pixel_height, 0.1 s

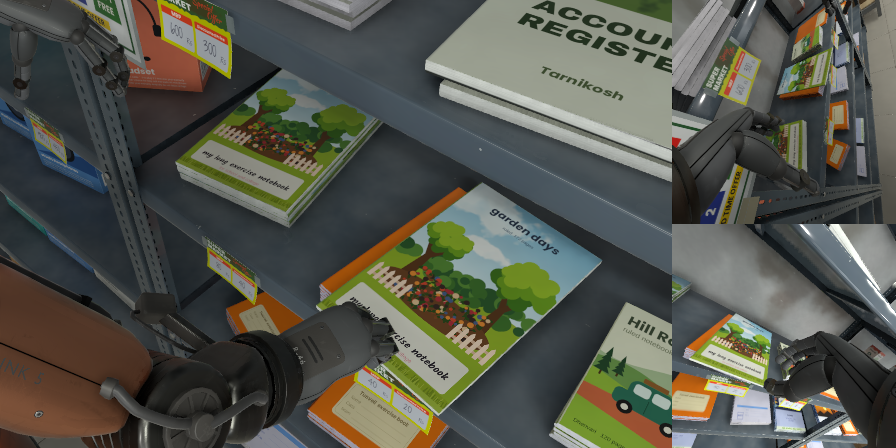R 3 522 338, 14 91 40, 86 -31 41, 25, tips 13 21 104, 18 58 105, 3 59 105, -10 59 102. L -273 449 607, 0 100 0, -100 0 -10, 81, tips 13 10 103, 18 -89 104, 3 -89 105, -11 -90 102. Camera 708, 0 73 68, 100 0 0

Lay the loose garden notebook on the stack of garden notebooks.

R341350162509494483491t500501500i500499500m500499500r500499500 L070087259
